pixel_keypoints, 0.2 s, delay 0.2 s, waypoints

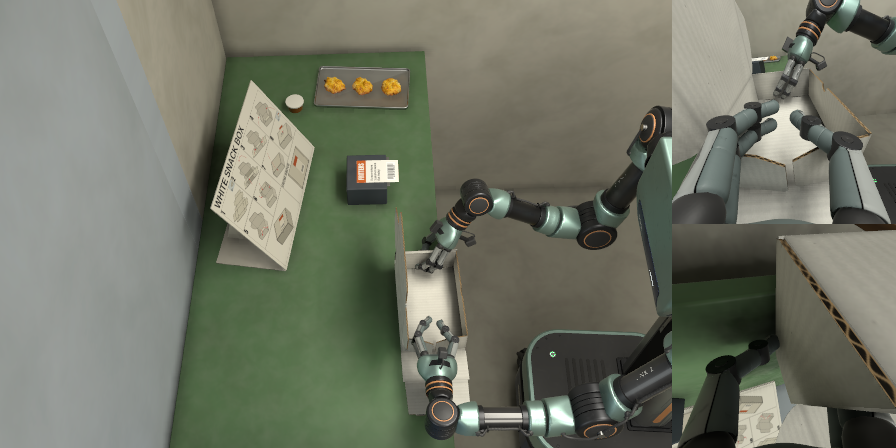R 223 101 1799, -49 71 51, 11 63 -77, 6, tips 0 -13 144, 12 11 144, -12 11 146. L 230 239 1635, 2 -75 66, 99 8 6, 12, tips 0 15 145, 12 -13 146, -12 -15 147. Base. Camera 2368, -6 -55 -83

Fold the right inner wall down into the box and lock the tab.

R612507504584553500586560503t500506498i500497499m500496498 L600718501602651500591650500t500500500i500500500m500501500
